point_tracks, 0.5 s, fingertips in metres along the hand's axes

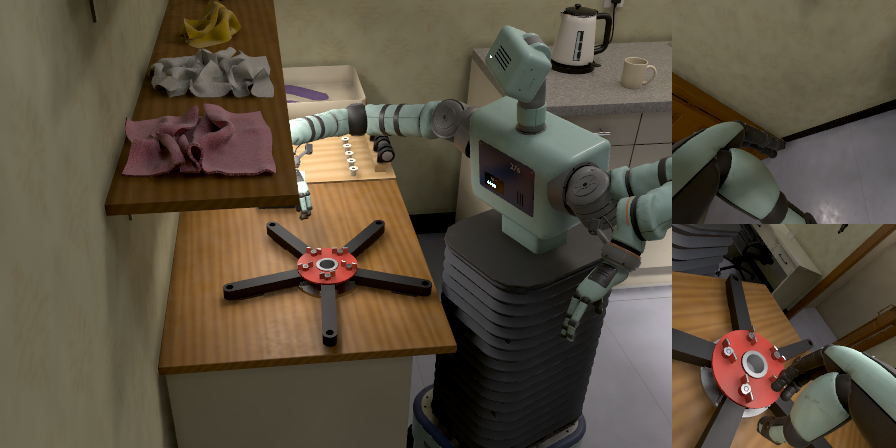R -89 -32 1866, 0 84 54, 41 49 -77, 26, tips 13 20 104, 20 59 105, 5 59 105. L 428 169 1249, 0 84 54, 75 -36 55, 81, tips 13 10 103, 18 -89 104, 3 -90 105. Base. Camera 1123, 0 -84 -54
0: (299.1, 169.7, 1.802)
1: (297.1, 206.5, 1.884)
2: (303.7, 215.1, 1.849)
3 thumb: (0.013, 0.020, 0.104)
4 index: (0.020, 0.059, 0.105)
5 middle: (0.005, 0.059, 0.105)
10: (595.5, 264.1, 1.185)
11: (598.3, 308.3, 1.277)
12: (565.6, 333.4, 1.222)
13 thumb: (0.013, 0.010, 0.103)
14 index: (0.018, -0.089, 0.104)
15 middle: (0.003, -0.090, 0.105)
base: (0.000, 0.000, 0.000)

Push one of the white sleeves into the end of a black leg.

0: (311.4, 153.2, 1.906)
1: (312.0, 188.4, 1.990)
2: (312.2, 196.9, 1.951)
5 middle: (0.005, 0.058, 0.105)
10: (595.6, 263.2, 1.186)
11: (598.4, 307.5, 1.278)
12: (565.8, 332.5, 1.222)
15 middle: (0.003, -0.089, 0.105)
